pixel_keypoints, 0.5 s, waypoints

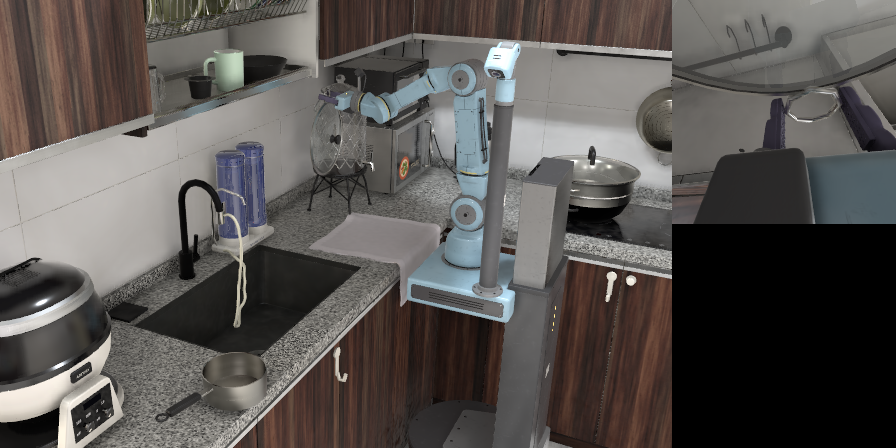R -19 -433 2482, -89 -30 34, -43 34 -84, 53. Base. Camera 1032, 0 -93 -37

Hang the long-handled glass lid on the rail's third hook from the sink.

R486305546465290550453294556 B500500500
